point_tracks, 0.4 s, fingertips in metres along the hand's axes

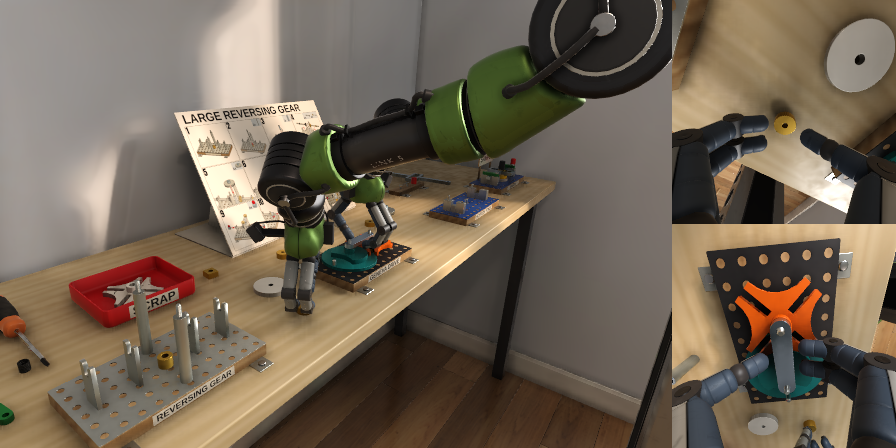R 45 39 859, -1 95 32, 79 21 -58, 29, tips 0 -24 129, 12 22 130, -12 22 130. L -47 120 699, -2 94 35, 15 -34 93, 31, tips 0 25 130, 12 -23 130, -12 -24 131. Base. Camera 1177, 2 -94 -35
0: (360.4, 181.9, 0.821)
1: (348.4, 240.4, 0.874)
2: (369.3, 246.3, 0.845)
3 thumb: (0.000, -0.024, 0.129)
4 index: (0.012, 0.022, 0.130)
5 middle: (-0.012, 0.022, 0.130)
10: (304.1, 228.5, 0.657)
11: (308.0, 292.7, 0.723)
12: (301.2, 309.3, 0.676)
13 thumb: (0.000, 0.025, 0.130)
14 index: (0.012, -0.023, 0.130)
15 middle: (-0.012, -0.024, 0.131)
base: (0.000, 0.000, 0.000)

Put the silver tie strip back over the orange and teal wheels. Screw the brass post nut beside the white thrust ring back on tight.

0: (361.1, 176.6, 0.817)
1: (348.2, 235.4, 0.872)
2: (370.5, 241.7, 0.842)
3 thumb: (0.000, -0.025, 0.129)
4 index: (0.012, 0.024, 0.130)
5 middle: (-0.012, 0.024, 0.130)
10: (304.2, 228.5, 0.657)
11: (308.1, 292.7, 0.723)
12: (301.3, 309.3, 0.675)
14 index: (0.012, -0.023, 0.131)
15 middle: (-0.012, -0.023, 0.131)
